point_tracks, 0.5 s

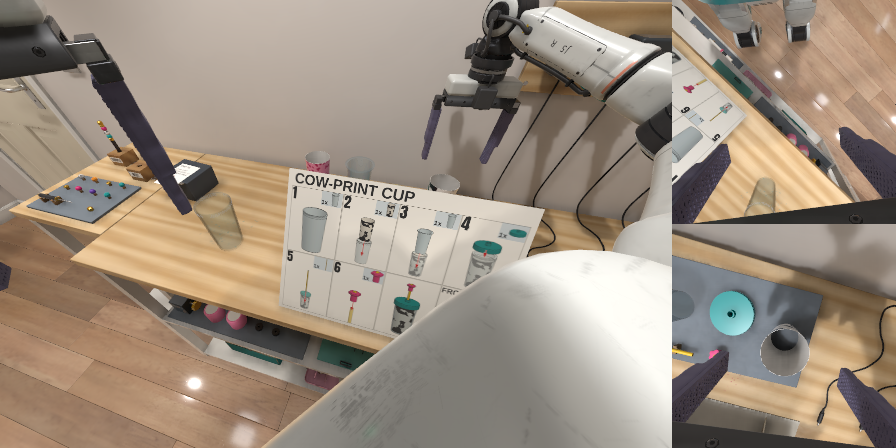R 289 -168 583, 0 70 72, 99 10 -10, 128. L -213 6 211, 1 68 73, -79 45 -41, 128. Base. Head -35 46. Camera 1351, 0 -70 -72
0: (474.1, 101.8, 0.497)
1: (422.5, 151.9, 0.591)
2: (485.6, 156.3, 0.576)
10: (-79.8, 76.8, 0.123)
11: (-23.2, 275.4, 0.181)
12: (182.6, 196.0, 0.242)
base: (0.000, 0.000, 0.000)
head: (-0.610, 0.798)

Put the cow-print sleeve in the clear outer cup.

0: (469.7, 116.4, 0.518)
1: (438.6, 164.1, 0.606)
2: (462.1, 165.4, 0.602)
10: (34.6, 183.2, 0.210)
11: (118.7, 287.3, 0.292)
12: (177.1, 188.4, 0.344)
base: (0.000, 0.000, 0.001)
